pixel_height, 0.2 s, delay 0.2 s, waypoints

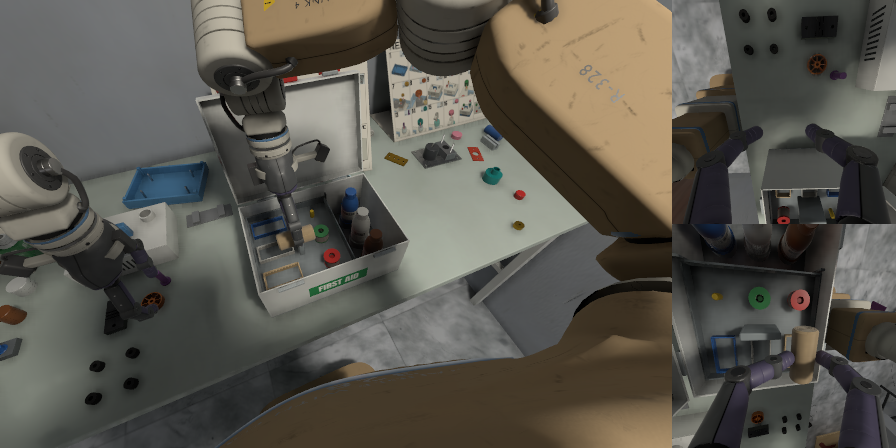R -80 385 292, 9 98 -18, 36 -20 -91, 23, tips 0 4 141, 0 43 146. L -292 392 170, 0 100 0, -38 0 92, 49, tips 0 33 146, 0 -32 146. Base. Camera 565, 0 79 61, 100 0 0

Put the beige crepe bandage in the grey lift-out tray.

R291224180500500500486t500504498i500492499 L148288172500500500499t500500500i500501500 B490540501
